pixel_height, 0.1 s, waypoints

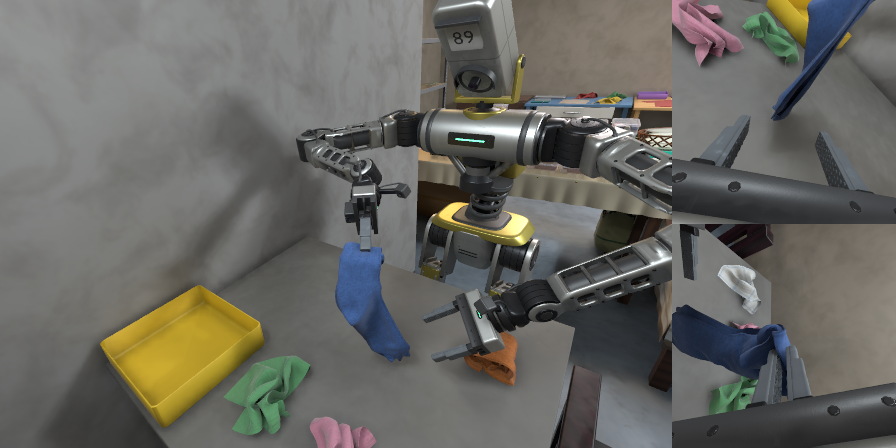R 30 343 556, -9 42 -90, -8 -91 -41, 8. L 158 533 497, -84 52 16, 0 -28 96, 76. Base. Camera 637, -4 45 89, 100 8 0

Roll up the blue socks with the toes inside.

R364247295500500500499 L433336105468519506500 B500500500
